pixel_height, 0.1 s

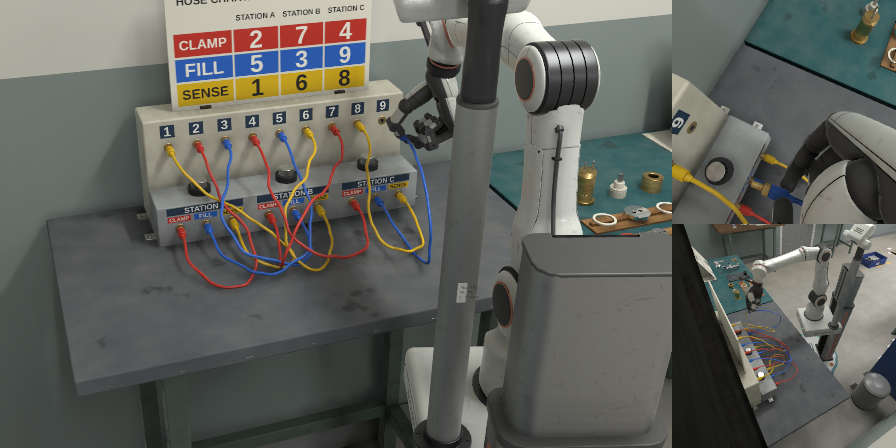R 146 729 1660, -66 75 6, 72 62 31, 0, tips 25 52 154, 26 81 155, 9 65 89, -14 62 79, -31 59 72. Base. Camera 926, 1 49 87, 100 -2 0

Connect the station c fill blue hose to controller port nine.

R398138181500508502500t503516492i503485492m500500499r500500499l500500500 B500500500
